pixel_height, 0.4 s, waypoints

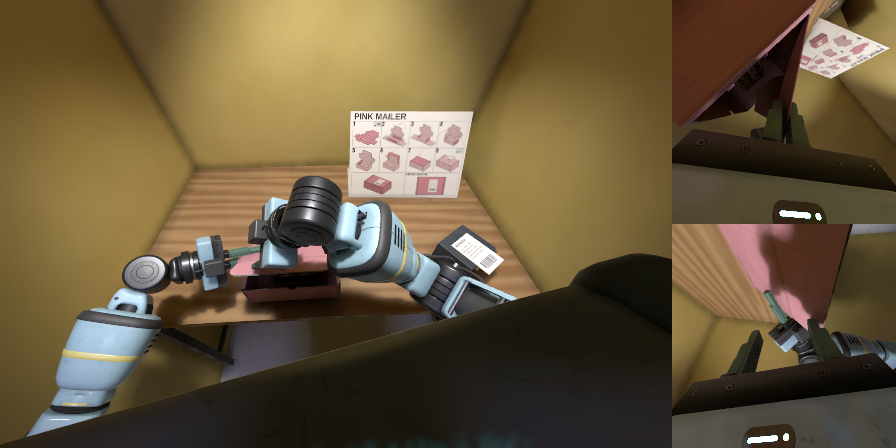R -153 373 252, -59 77 25, 6 35 -93, 62. L -197 471 302, 85 29 44, -1 -82 58, 7. Base. Camera 604, 0 76 64, 100 0 0

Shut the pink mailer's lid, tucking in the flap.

R261262188518500501500 L256253132499500499493 B500500500
